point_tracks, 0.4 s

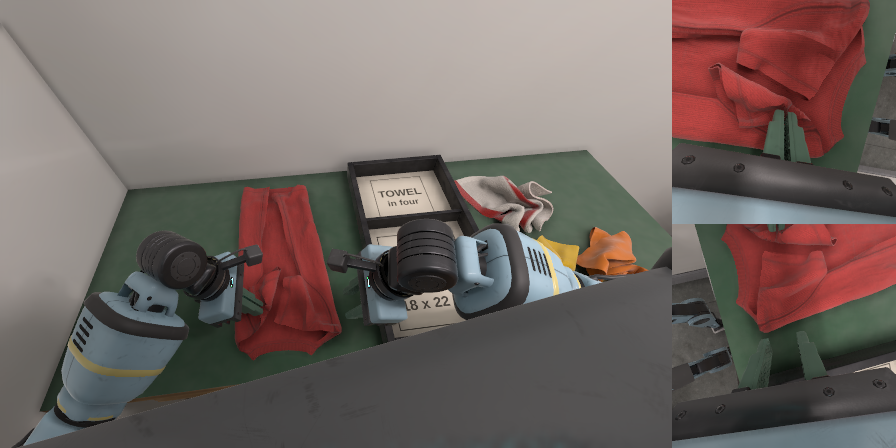R 28 137 540, -39 47 79, -9 -88 47, 32. L -155 161 594, 36 54 76, 13 78 -61, 3. Base. Head -15 52. Camera 1398, 0 -61 -79
0: (386.8, 278.9, 0.445)
1: (352.8, 316.1, 0.528)
2: (349.5, 286.7, 0.552)
10: (213.0, 282.2, 0.503)
11: (254.3, 312.1, 0.587)
12: (254.6, 300.9, 0.601)
base: (0.000, 0.000, 0.000)
head: (-0.263, 0.909)

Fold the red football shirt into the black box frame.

0: (387.0, 278.8, 0.445)
1: (353.0, 316.0, 0.528)
2: (349.7, 286.7, 0.553)
10: (222.4, 281.2, 0.505)
11: (262.2, 310.4, 0.590)
12: (262.3, 300.6, 0.603)
